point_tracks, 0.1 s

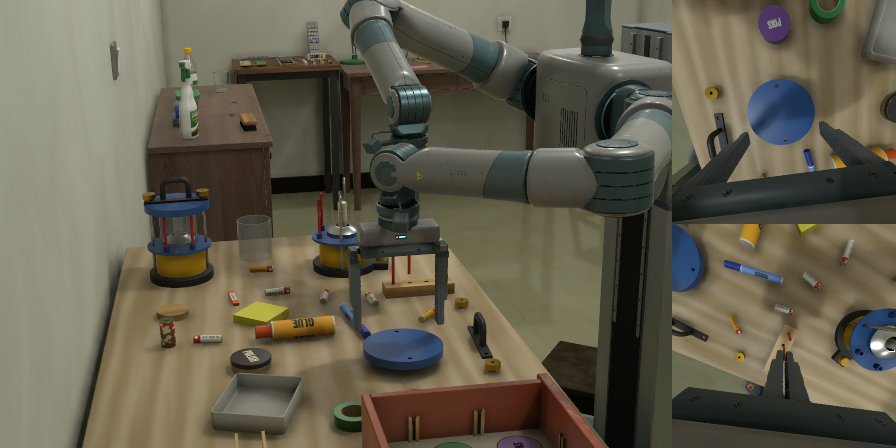R 141 27 1848, 2 95 30, -41 -26 88, 4. L 104 158 1596, 3 95 30, -99 7 -12, 127. Base. Camera 688, -3 -96 -30
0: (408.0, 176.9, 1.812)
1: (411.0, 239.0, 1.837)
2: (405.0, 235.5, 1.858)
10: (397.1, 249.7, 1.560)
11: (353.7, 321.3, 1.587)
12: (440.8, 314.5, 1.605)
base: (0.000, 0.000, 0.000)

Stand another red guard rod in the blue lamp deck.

0: (399.5, 145.4, 1.816)
1: (402.3, 207.5, 1.843)
2: (397.4, 204.9, 1.861)
10: (397.1, 249.6, 1.560)
11: (353.8, 321.2, 1.587)
12: (440.8, 314.4, 1.605)
